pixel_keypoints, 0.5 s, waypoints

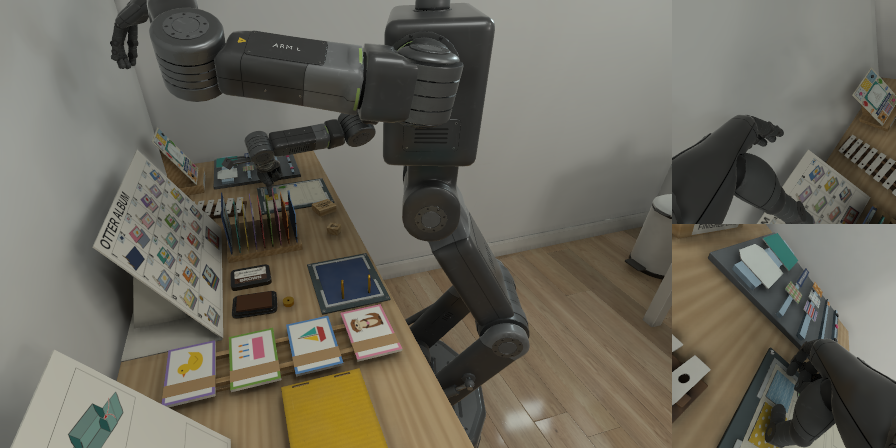R -214 -106 1319, 21 81 55, -24 -51 83, 25, tips 17 19 107, 16 74 108, 6 44 72, -10 41 63, -22 39 57. L -386 -346 851, 5 81 59, 98 8 -19, 96, tips 15 12 123, 21 -106 124, 4 -106 125, -13 -107 122, -28 -104 102. Base. Camera 1419, -5 -84 -54

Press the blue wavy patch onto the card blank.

R428398490435454484435448480t500501500i500500500m500500501r500500503l501500503 L300160500 B500500500
